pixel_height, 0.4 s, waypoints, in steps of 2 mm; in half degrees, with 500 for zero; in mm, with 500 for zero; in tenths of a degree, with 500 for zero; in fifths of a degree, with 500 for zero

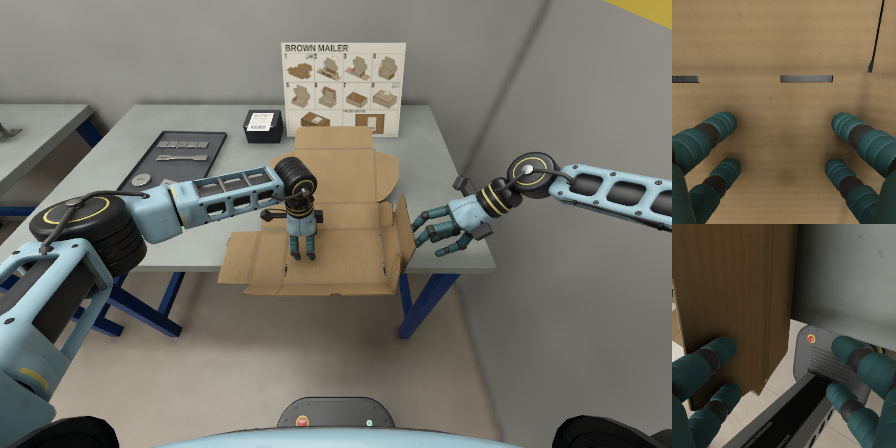R 198 471 321, -60 80 -4, 80 60 9, 62, tips 18 -39 131, 19 39 131, -19 39 131, -19 -39 131. L -79 566 379, 0 100 0, 0 0 100, 62, tips 19 39 131, 19 -39 131, -19 -39 131, -19 38 131. Base. Head 0 52. Camera 1433, 0 79 61, 100 0 0

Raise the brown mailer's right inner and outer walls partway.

R396228487517520475501t500499500i500500500m500500500r500500500 L305245428500500500504t500501501i500497501m500501500r500500501 B500500500
